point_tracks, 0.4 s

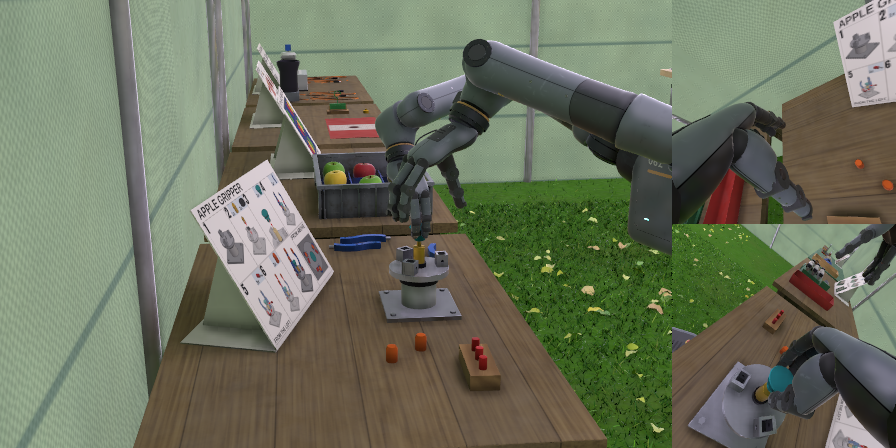R 166 7 1627, 9 95 31, 6 31 -95, 28, tips 17 23 124, 26 69 125, 6 67 125, -14 43 56. L 147 -30 1293, 2 96 29, 92 -13 36, 96, tips 17 13 122, 29 -106 123, 6 -107 125, -18 -107 121. Base. Camera 1510, -2 -96 -29
0: (414.0, 168.4, 1.589)
1: (415.7, 222.6, 1.650)
2: (419.6, 230.1, 1.604)
3: (0.017, 0.023, 0.124)
4: (0.026, 0.069, 0.125)
5: (0.006, 0.067, 0.125)
6: (-0.014, 0.043, 0.056)
10: (427.7, 129.8, 1.258)
11: (458.4, 199.8, 1.314)
12: (394.3, 208.9, 1.272)
13: (0.017, 0.013, 0.122)
14: (0.029, -0.106, 0.123)
15: (0.006, -0.107, 0.125)
16: (-0.018, -0.107, 0.121)
base: (0.000, 0.000, 0.000)

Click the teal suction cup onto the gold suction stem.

0: (413.8, 171.8, 1.592)
1: (416.1, 226.9, 1.645)
2: (418.8, 232.1, 1.613)
3: (0.018, 0.038, 0.120)
4: (0.024, 0.059, 0.122)
5: (0.006, 0.061, 0.123)
6: (-0.013, 0.042, 0.057)
10: (427.9, 129.7, 1.258)
11: (458.5, 199.7, 1.314)
12: (394.5, 208.7, 1.272)
